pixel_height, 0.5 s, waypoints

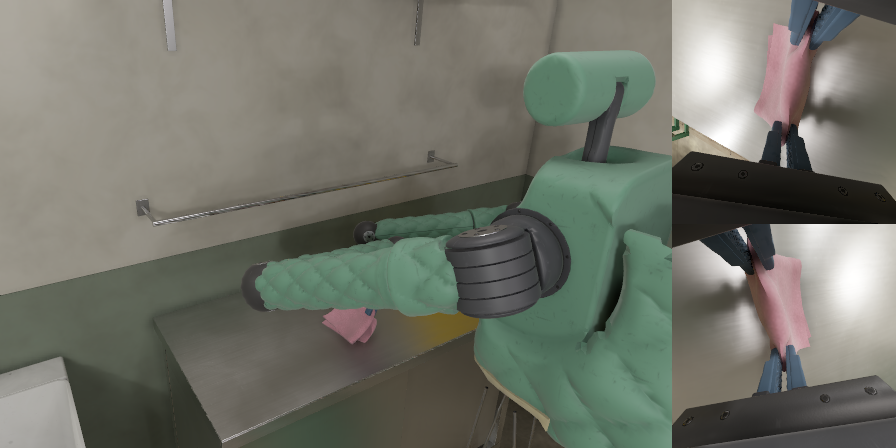R 64 863 1406, -26 93 -28, -75 -37 -55, 8. L 132 863 1318, -34 93 -17, 75 37 55, 9. Base. Camera 948, 1 40 92, 100 -3 0

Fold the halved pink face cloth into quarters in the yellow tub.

R356298057489500516497 L379313058489500516496 B500500500
